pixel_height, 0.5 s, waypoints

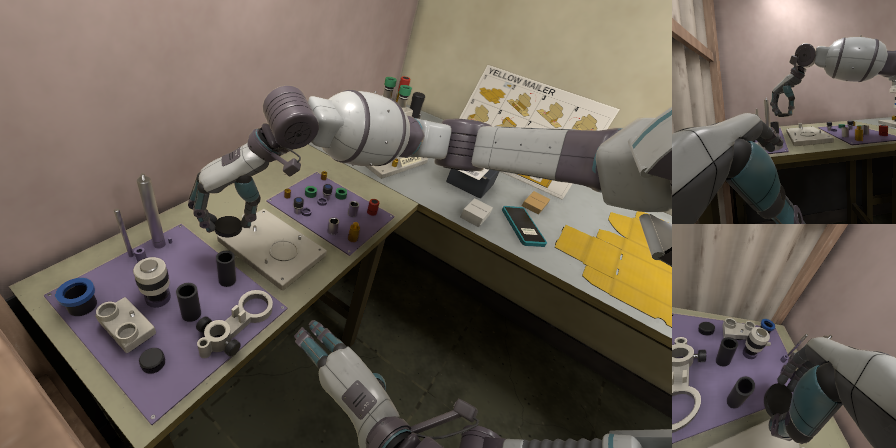R -155 526 585, -1 100 1, -99 -1 -15, 48, tips 21 22 153, 34 91 155, 9 89 155. L 87 605 341, -5 73 68, 78 46 -43, 119, tips 21 14 152, 30 -130 154, 6 -130 154. Base. Camera 636, 8 65 75, 99 -13 0

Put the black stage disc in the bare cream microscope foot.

R279229078500505499486t501511498i499493499m500495499 L340358031500500500500t500500500i500500500m500500500 B500500500
